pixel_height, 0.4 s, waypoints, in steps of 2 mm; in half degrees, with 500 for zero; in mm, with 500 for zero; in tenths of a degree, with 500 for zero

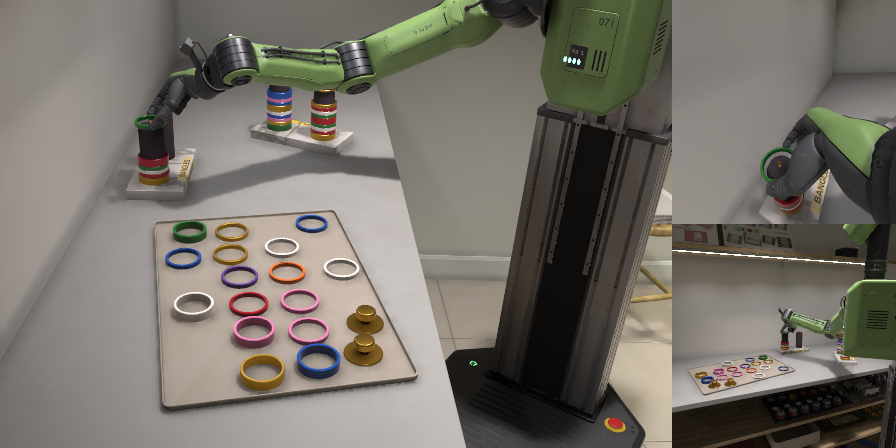R -327 497 1344, -65 73 -19, -29 0 96, 37, tips 15 10 125, 15 80 126, 6 43 71, -10 40 63. Base. Camera 1450, 2 47 88, 100 -5 0

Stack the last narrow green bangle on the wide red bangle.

R154129462500496500497t500501500i500498500m500500500r500500500 B500500500
